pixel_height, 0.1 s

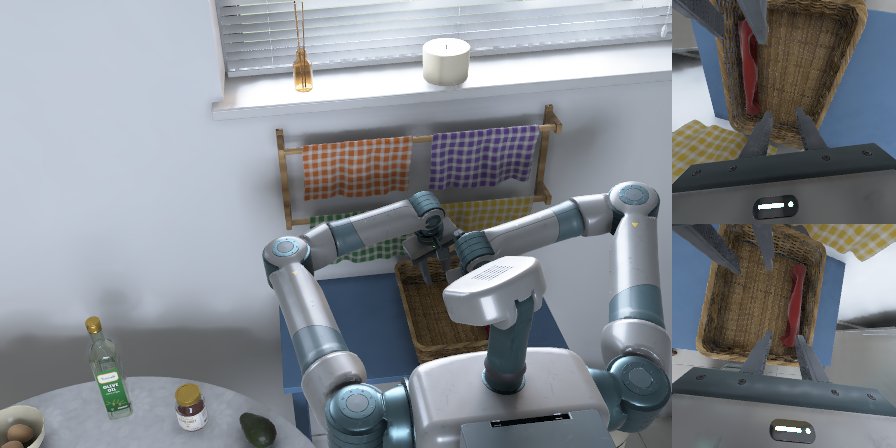R 285 1208 1339, 15 91 40, 97 -21 13, 44. L 197 1208 1449, 16 95 27, -89 25 -38, 43. Base. Camera 1364, -3 58 81, 100 5 0

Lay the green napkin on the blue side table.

R478298163500498508497 L424275163488482504500 B500500500
